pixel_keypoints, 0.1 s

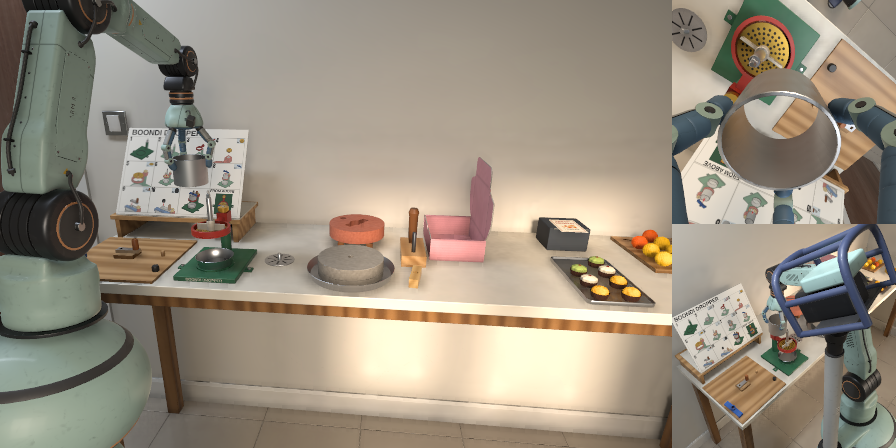R -393 -165 1169, -1 94 33, -100 -2 2, 83, tips 0 -53 147, 41 23 146, -41 23 147. Base. Camera 525, 0 -95 -33

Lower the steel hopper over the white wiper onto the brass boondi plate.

R361337484381408484348408484t500514499i479490496m522490495 B500500500
